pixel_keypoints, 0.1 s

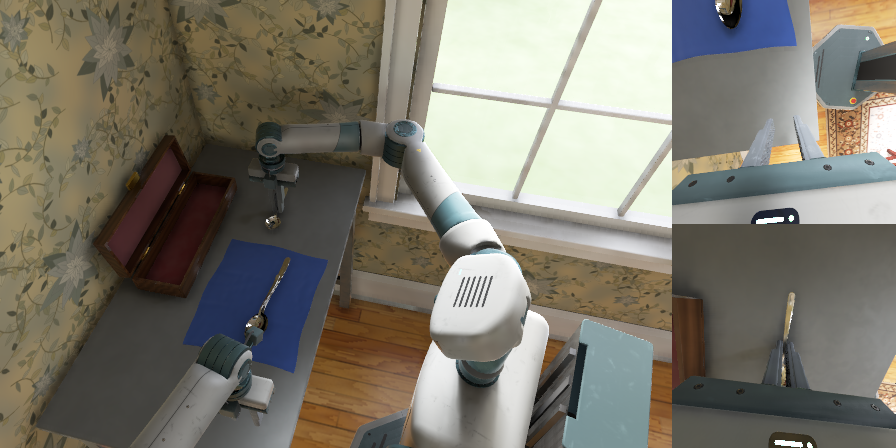R -171 -50 1436, -1 63 77, 98 15 -11, 6. L -179 386 980, 0 64 77, 97 18 -15, 36. Base. Camera 1896, 0 -64 -77

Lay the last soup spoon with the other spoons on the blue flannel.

R438428496438470496444472496 L402750500 B500500500
